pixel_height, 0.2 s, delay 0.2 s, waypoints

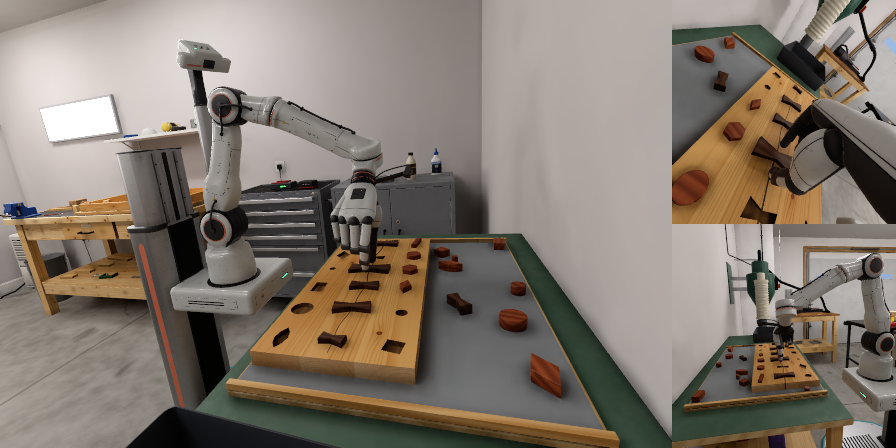R 50 302 791, -2 100 -4, -32 -5 -95, 25, tips 21 32 177, 21 96 178, 9 61 102, -14 57 92, -31 56 82. Base. Camera 369, -3 25 97, 99 10 0

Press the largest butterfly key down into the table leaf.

R369252078508500497496t500504500i500500500m499501504r500500502l500499503 B500500500
